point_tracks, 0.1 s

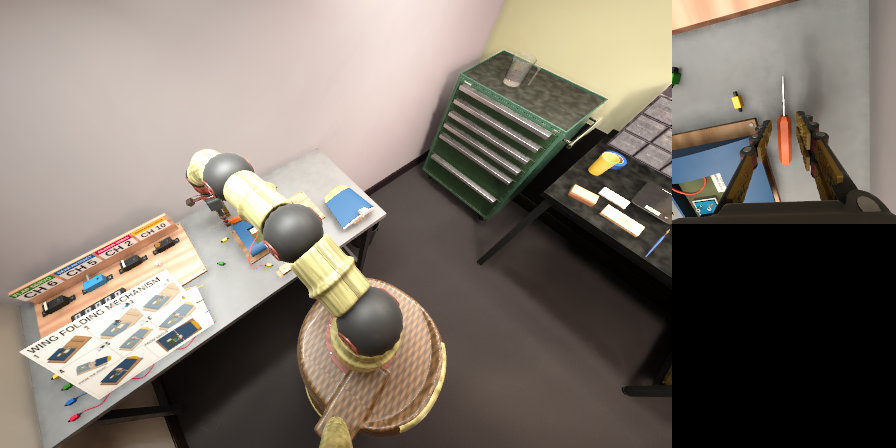R -483 -23 1189, 0 54 84, -47 -74 47, 40. Base. Camera 1046, 1 -52 -85
0: (214.6, 201.2, 1.087)
1: (226.8, 222.8, 1.174)
2: (222.9, 212.8, 1.203)
base: (0.000, 0.000, 0.000)

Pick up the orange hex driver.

0: (216.1, 203.8, 1.099)
1: (227.9, 224.7, 1.188)
2: (224.1, 214.6, 1.215)
